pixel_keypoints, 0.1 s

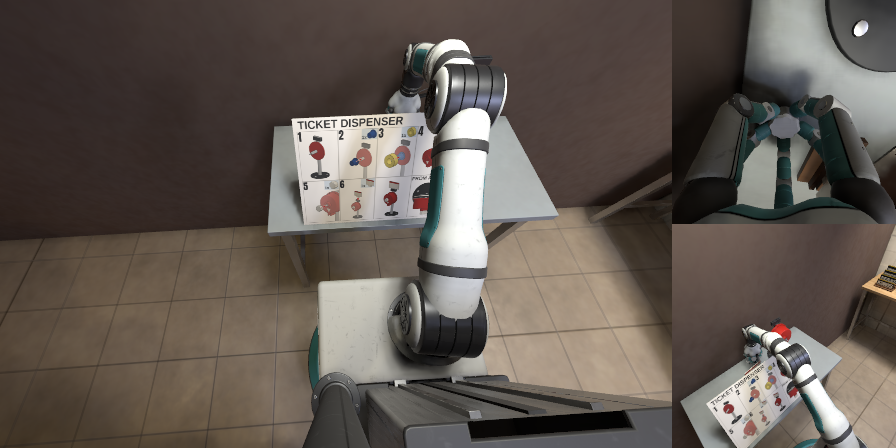R 224 -353 945, -3 43 90, -54 75 -38, 29, tips 0 -22 145, 23 -7 145, 14 18 145, -14 18 145, -22 -6 145. Base. Camera 692, 0 -47 -88

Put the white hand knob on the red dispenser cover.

R569306480562345480558354486t500522486i468509478m481475480r519475479l532509478
